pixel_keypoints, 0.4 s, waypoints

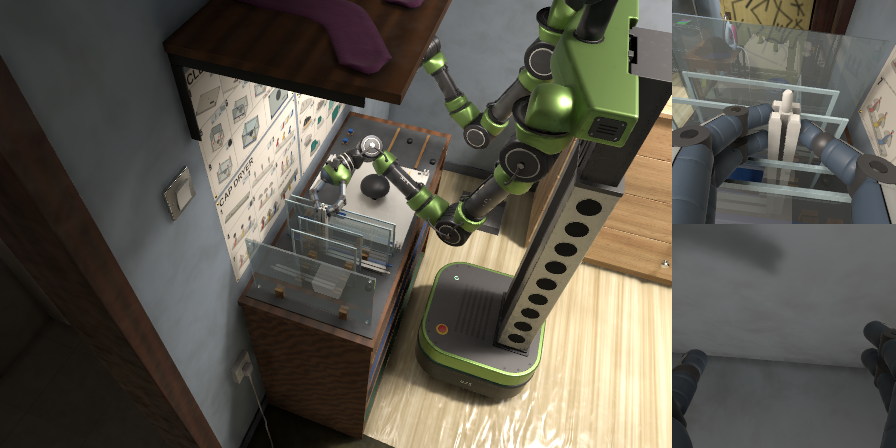R 213 -642 1920, -44 -48 76, -13 -80 -58, 123, tips 0 -71 145, 12 69 146, -12 69 146. L -34 -44 1458, -30 89 -35, -95 -24 20, 16, tips 0 17 145, 12 -16 146, -12 -16 146. Base. Camera 2105, 0 -65 -76

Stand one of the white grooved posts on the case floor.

R573257500556271498554219502t500500500m500500500 L510427494494479493501482495t500477489i500519492m500520491 B500500500
